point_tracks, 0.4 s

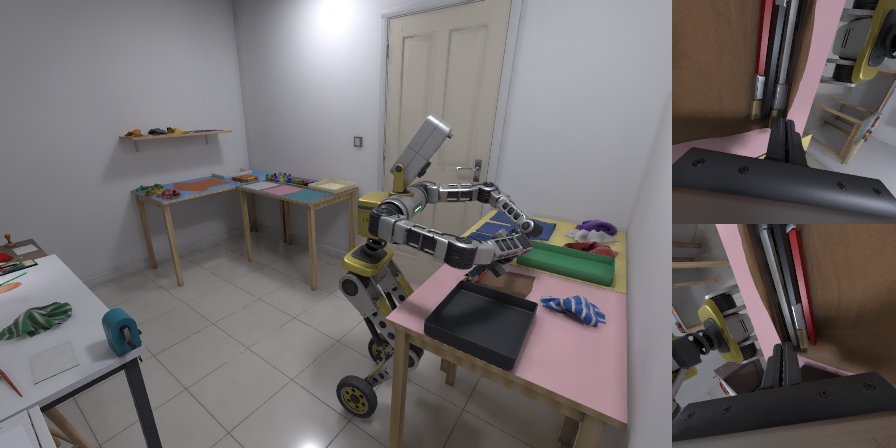R 527 188 1260, -50 56 66, 58 78 -23, 2. L 641 134 1387, -51 56 65, -57 -79 23, 2. Base. Camera 1429, -2 -94 -34
0: (497.8, 256.3, 1.181)
1: (470.0, 269.4, 1.262)
2: (473.9, 274.1, 1.257)
10: (510.5, 239.6, 1.309)
11: (484.5, 252.6, 1.390)
12: (488.0, 256.7, 1.385)
base: (0.000, 0.000, 0.000)

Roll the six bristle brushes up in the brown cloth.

0: (499.8, 257.1, 1.177)
1: (472.0, 270.5, 1.258)
2: (475.5, 274.7, 1.254)
10: (512.5, 240.2, 1.305)
11: (486.4, 253.3, 1.386)
12: (489.7, 257.1, 1.381)
